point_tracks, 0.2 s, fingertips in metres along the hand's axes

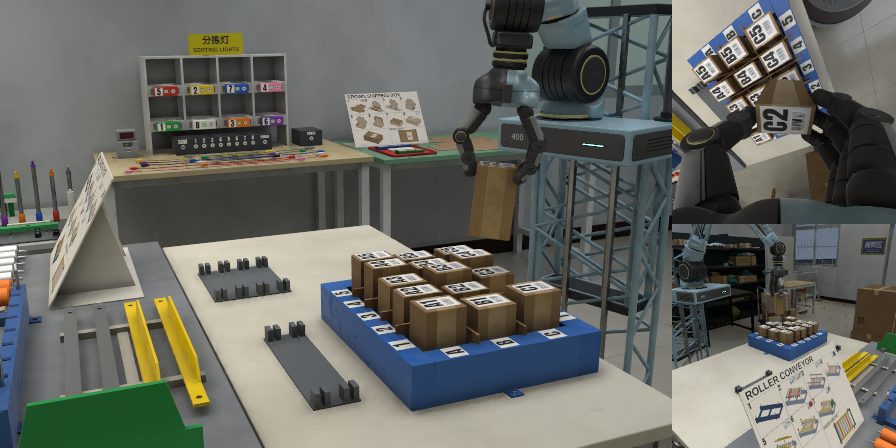R 290 -102 1282, -6 96 26, 98 11 -17, 68, tips 0 -46 176, 30 44 178, 0 46 178, -30 38 177. Camera 548, -2 -97 -25
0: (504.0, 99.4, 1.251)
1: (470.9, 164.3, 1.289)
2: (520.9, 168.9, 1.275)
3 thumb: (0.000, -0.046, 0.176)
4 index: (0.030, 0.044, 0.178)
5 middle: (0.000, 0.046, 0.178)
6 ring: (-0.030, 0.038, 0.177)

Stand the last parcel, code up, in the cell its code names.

0: (517.1, 101.8, 1.224)
1: (488.5, 169.8, 1.247)
2: (528.7, 171.7, 1.257)
3 thumb: (0.000, -0.038, 0.175)
4 index: (0.030, 0.038, 0.177)
5 middle: (0.000, 0.038, 0.177)
